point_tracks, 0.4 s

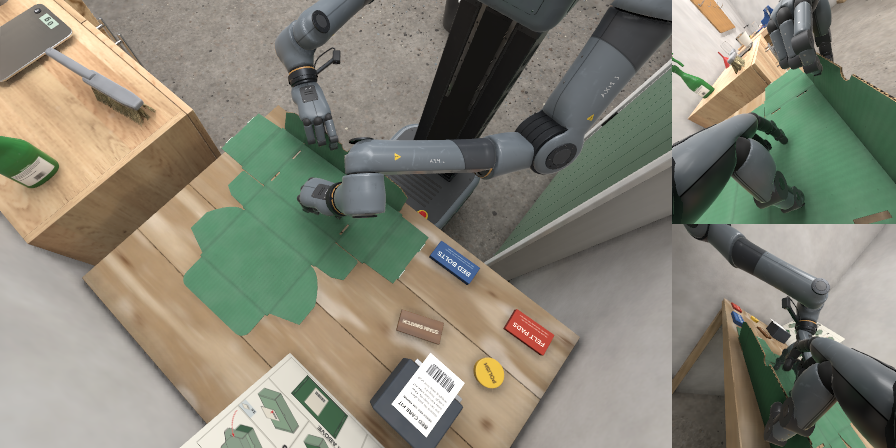R -24 -187 802, 14 73 67, 21 64 -74, 30, tips 19 14 109, 27 77 109, 6 44 75, -13 40 67. L -31 -42 797, 2 35 94, 87 46 -19, 45, tips 16 -6 124, 28 -91 125, 6 -44 66, -13 -42 59. Base. Camera 754, -2 -34 -94
0: (315.5, 92.9, 0.722)
1: (322.7, 138.3, 0.821)
2: (326.8, 148.3, 0.784)
3: (0.019, 0.014, 0.109)
4: (0.027, 0.077, 0.109)
5: (0.006, 0.044, 0.075)
6: (-0.013, 0.040, 0.067)
10: (318.4, 181.1, 0.685)
11: (333.9, 211.2, 0.791)
12: (309.6, 198.6, 0.803)
13: (0.016, -0.006, 0.124)
14: (0.028, -0.091, 0.125)
15: (0.006, -0.044, 0.066)
16: (-0.013, -0.042, 0.059)
base: (0.000, 0.000, 0.000)

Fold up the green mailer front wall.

0: (297.7, 115.6, 0.714)
1: (307.2, 158.1, 0.813)
2: (310.2, 168.3, 0.782)
3: (0.016, 0.019, 0.105)
10: (320.1, 185.8, 0.700)
11: (335.5, 214.5, 0.806)
12: (312.3, 202.4, 0.819)
13: (0.017, -0.006, 0.124)
14: (0.028, -0.089, 0.126)
15: (0.006, -0.044, 0.069)
16: (-0.013, -0.042, 0.062)
